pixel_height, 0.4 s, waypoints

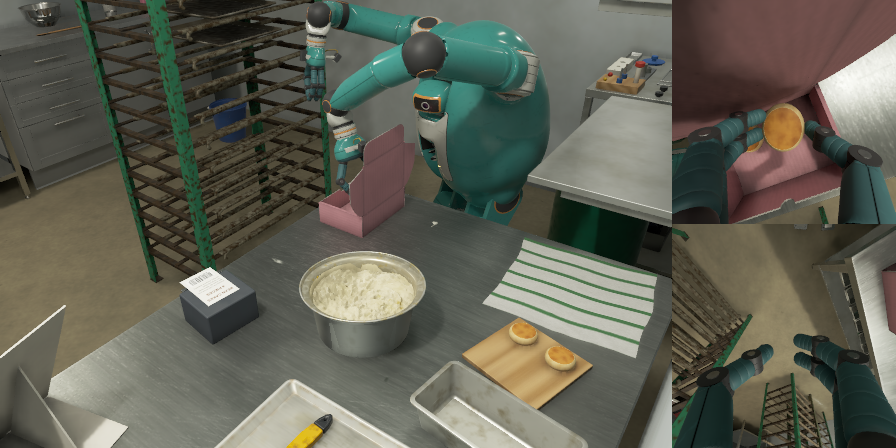R -100 551 1656, -16 98 -7, 39 0 -92, 22, tips 0 -20 145, 12 18 146, -12 18 146. L 44 687 1273, 26 92 -30, -89 11 -45, 42, tips 0 30 145, 12 -27 146, -12 -30 146. Base. Camera 790, -2 53 85, 100 4 0

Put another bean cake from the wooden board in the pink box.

R310094239t500500499i500500500m500500500 L362207047500502500486t500495499i500502500m500504499
